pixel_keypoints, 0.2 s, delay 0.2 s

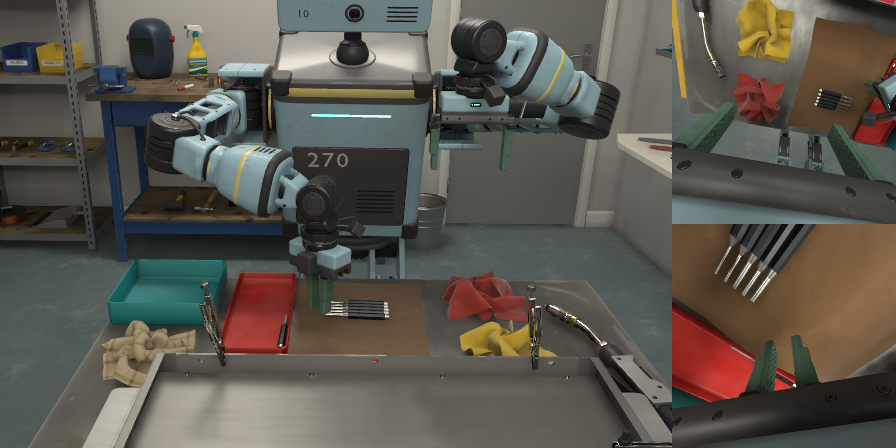R -31 149 1266, -1 94 35, 76 24 -60, 19. L 233 -108 1193, -1 93 36, -100 -2 3, 110. Base. Camera 659, 1 -93 -36

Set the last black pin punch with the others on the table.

R466535485457622483475629490 B500500500
